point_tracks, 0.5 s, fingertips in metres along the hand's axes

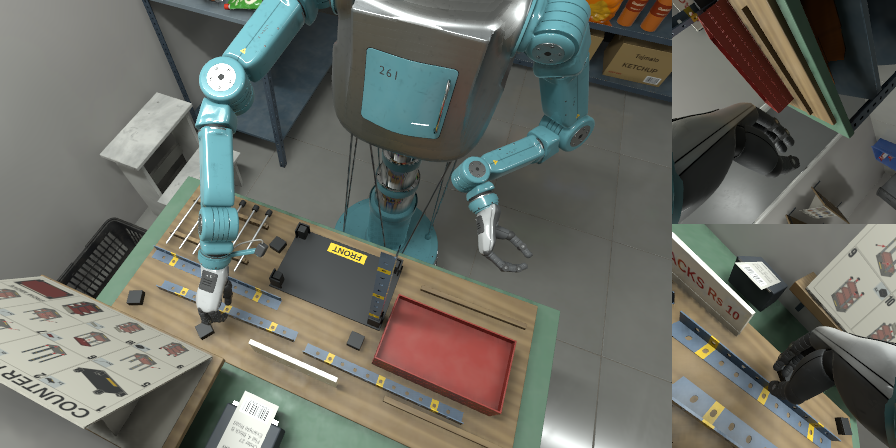R -250 188 904, 1 50 86, -36 81 -47, 16, tips 16 31 124, 23 61 125, 6 62 125. L 417 79 906, 84 53 -10, 53 -82 21, 16, tips 15 -31 125, 23 -63 126, 6 -62 125. Base. Camera 1785, -1 -51 -86
0: (207.6, 287.4, 0.801)
1: (226.6, 300.0, 0.913)
2: (218.7, 314.5, 0.896)
3 thumb: (0.016, 0.031, 0.124)
4 index: (0.023, 0.061, 0.125)
5 middle: (0.006, 0.062, 0.125)
10: (474.4, 229.9, 0.918)
11: (525.2, 251.5, 0.910)
12: (518.1, 265.0, 0.902)
13 thumb: (0.015, -0.031, 0.125)
14 index: (0.023, -0.063, 0.126)
15 middle: (0.006, -0.062, 0.125)
base: (0.000, 0.000, 0.000)

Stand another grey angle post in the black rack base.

0: (208.5, 288.1, 0.803)
1: (227.3, 300.7, 0.915)
2: (219.4, 315.2, 0.898)
3 thumb: (0.015, 0.031, 0.124)
4 index: (0.024, 0.063, 0.125)
10: (474.5, 229.9, 0.918)
11: (525.2, 251.6, 0.910)
12: (518.2, 265.0, 0.902)
13 thumb: (0.015, -0.032, 0.125)
